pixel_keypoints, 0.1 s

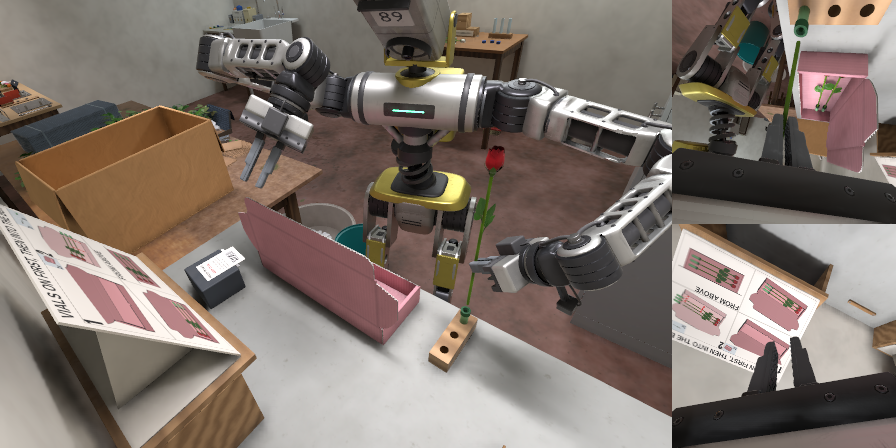R -139 -78 601, -44 90 7, 90 43 8, 17. L 274 79 678, -33 13 94, -84 40 -35, 5. Base. Camera 1535, -11 -78 -62

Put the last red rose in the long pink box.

R448333500407421500429438500 L691571523637574521643568517 B500500500
